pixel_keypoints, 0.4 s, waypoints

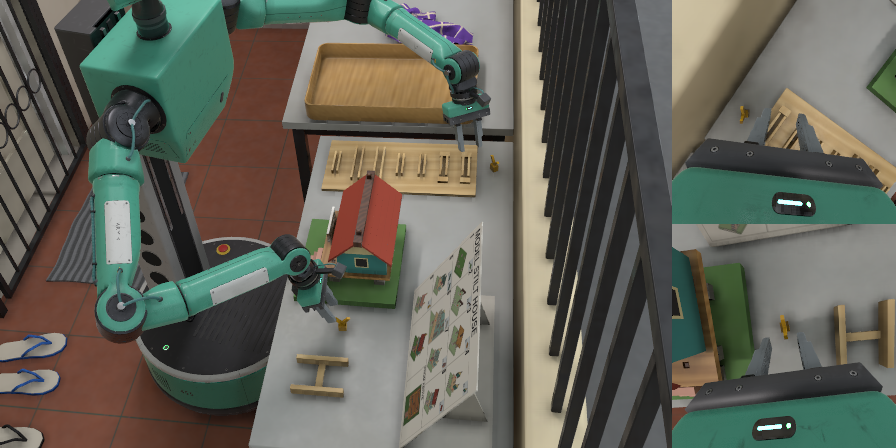R -12 198 1892, 42 63 65, -8 74 -67, 38. L 349 -208 2128, 18 88 45, -95 27 -15, 38. Base. Camera 1595, -8 -67 -74

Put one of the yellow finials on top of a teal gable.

R471580500 L646314539643381536661371537 B500500500
